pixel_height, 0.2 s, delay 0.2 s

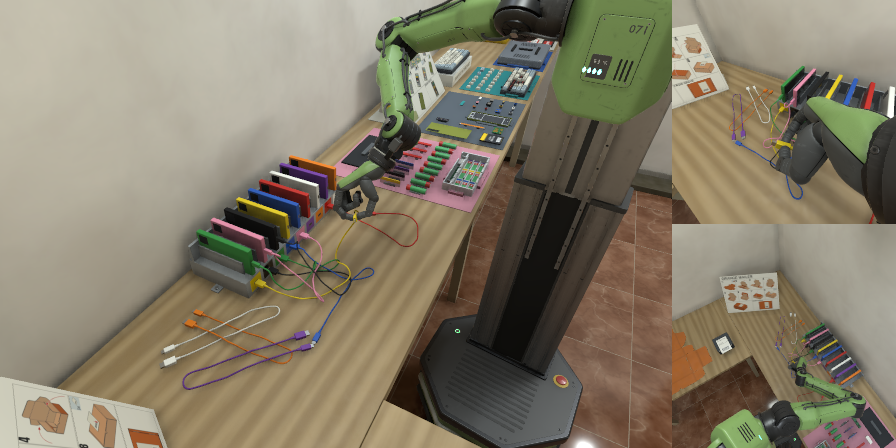R 27 602 752, 1 82 -57, -97 14 20, 0, tips 16 36 106, 19 54 109, 7 45 62, -10 43 56. Base. Camera 789, -2 63 78, 100 2 0

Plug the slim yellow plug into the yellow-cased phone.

R343224170487550492500t501508496i501491495r500500500 B500500500
